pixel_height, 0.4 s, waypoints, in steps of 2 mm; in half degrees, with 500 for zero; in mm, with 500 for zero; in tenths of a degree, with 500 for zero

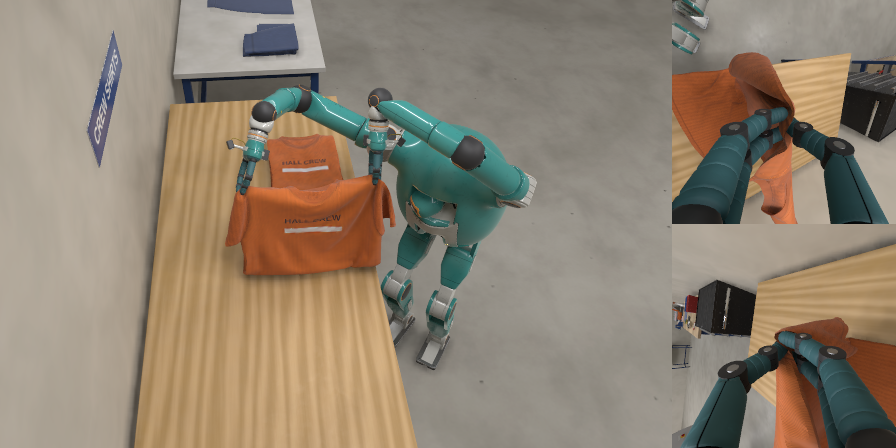R -240 1196 1292, -24 66 -71, -30 65 70, 0, tips 0 -4 145, 12 2 147, -12 4 147. L 152 1189 1342, -2 88 -48, -3 -48 -88, 0, tips 0 7 145, 12 -4 147, -12 -2 147. Base. Camera 2375, 2 72 70, 100 -3 0

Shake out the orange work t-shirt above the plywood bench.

R242186590500499500500t500529480i500477486m500476486 L373175593t500472482i500524486m500523486 B511508500
